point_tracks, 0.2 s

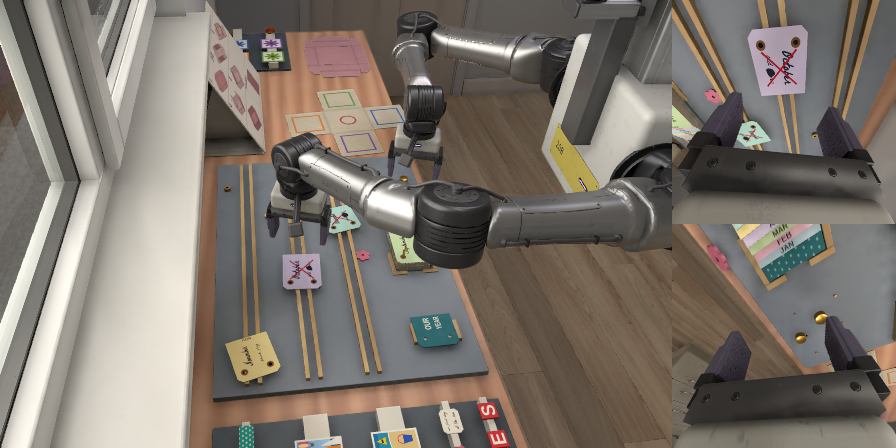R 174 -120 1339, -3 75 67, -98 -14 11, 88. L -71 13 1154, -3 74 67, -98 -15 12, 88. Base. Camera 894, 3 -75 -66
0: (419.0, 124.0, 1.259)
1: (436.3, 172.8, 1.333)
2: (388.3, 166.4, 1.345)
10: (297.8, 180.8, 1.074)
11: (271.3, 225.5, 1.160)
12: (325.6, 234.0, 1.147)
base: (0.000, 0.000, 0.000)

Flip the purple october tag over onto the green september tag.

0: (419.5, 125.0, 1.257)
1: (436.8, 173.9, 1.331)
2: (388.7, 167.5, 1.343)
10: (297.9, 182.2, 1.072)
11: (271.4, 226.9, 1.159)
12: (325.7, 235.4, 1.146)
base: (0.000, 0.001, 0.003)
